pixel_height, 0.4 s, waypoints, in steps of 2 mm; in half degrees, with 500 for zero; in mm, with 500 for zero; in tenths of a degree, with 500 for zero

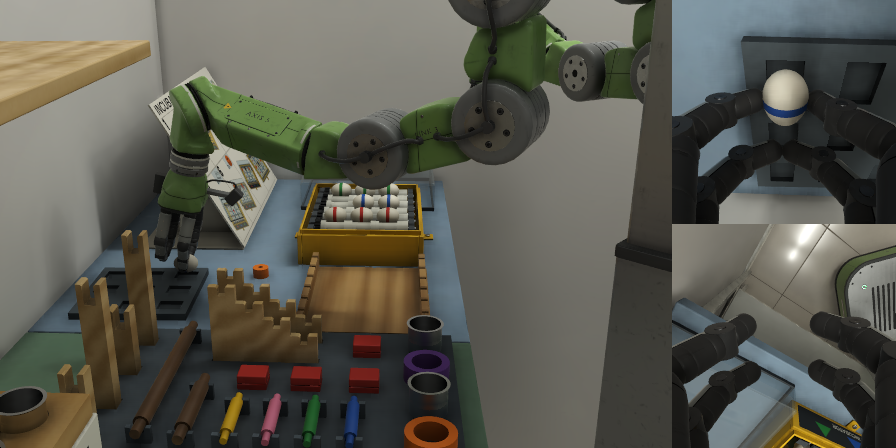R 316 375 1580, 0 100 0, 51 0 -86, 34, tips 18 -25 147, 18 25 147, -18 25 147, -18 -25 146. L -269 479 1163, -22 98 1, -5 0 -100, 25, tips 19 21 146, 18 -20 147, -18 -8 142, -18 7 142. Base. Camera 1363, -1 34 94, 100 2 0

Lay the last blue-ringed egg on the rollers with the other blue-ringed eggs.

R489128494500500500501t500500500i500500500m500501500r500500500 L210215468500500500485t500492497i500512496m500498501r500502501 B500500500
